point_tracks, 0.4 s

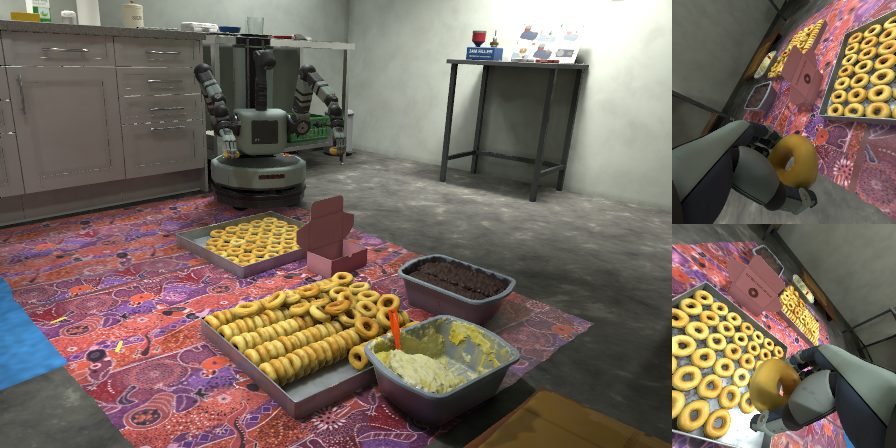R -469 -309 2332, -4 95 31, 46 29 -84, 61, tips 13 2 105, 18 76 106, 3 76 105, -10 72 102. L 5 -354 2529, -4 95 31, -30 -30 90, 60, tips 12 -3 104, 18 -76 105, 3 -76 105, -11 -70 102. Base. Camera 834, 4 -95 -31
0: (229.7, 127.2, 2.295)
1: (227.7, 152.5, 2.366)
2: (233.0, 155.8, 2.298)
3: (0.013, 0.002, 0.105)
4: (0.018, 0.076, 0.106)
5: (0.003, 0.076, 0.105)
6: (-0.010, 0.072, 0.102)
10: (336.9, 125.3, 2.492)
11: (333.5, 148.7, 2.566)
12: (338.5, 151.7, 2.493)
13: (0.012, -0.003, 0.104)
14: (0.018, -0.076, 0.105)
15: (0.003, -0.076, 0.105)
16: (-0.011, -0.070, 0.102)
base: (0.000, 0.000, 0.000)

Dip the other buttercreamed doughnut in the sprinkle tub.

0: (229.7, 127.2, 2.295)
1: (227.8, 152.6, 2.364)
2: (232.9, 155.7, 2.300)
3: (0.013, 0.005, 0.105)
4: (0.018, 0.075, 0.106)
5: (0.003, 0.075, 0.105)
10: (336.9, 125.2, 2.492)
11: (333.6, 148.7, 2.564)
12: (338.3, 151.6, 2.494)
13: (0.012, -0.004, 0.104)
14: (0.018, -0.074, 0.105)
15: (0.003, -0.075, 0.105)
base: (-0.002, 0.015, -0.010)
